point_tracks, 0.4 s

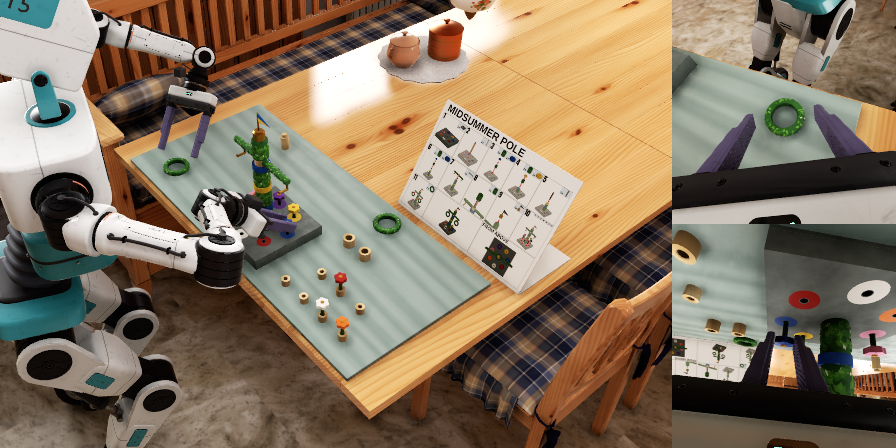R -121 -2 1883, 60 14 79, -63 -53 57, 29. L -432 -205 2128, -26 97 -2, -93 -25 26, 91. Base. Camera 1351, 0 -74 -68
0: (251.2, 215.0, 1.788)
1: (290.9, 227.6, 1.869)
2: (279.0, 217.0, 1.897)
10: (189.0, 106.1, 2.130)
11: (159.9, 143.8, 2.142)
12: (195.4, 152.8, 2.113)
base: (0.000, 0.000, 0.000)

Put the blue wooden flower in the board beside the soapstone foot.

0: (251.3, 216.8, 1.791)
1: (293.3, 231.4, 1.866)
2: (276.8, 216.6, 1.905)
10: (189.0, 106.1, 2.130)
11: (159.8, 143.8, 2.142)
12: (195.4, 152.8, 2.113)
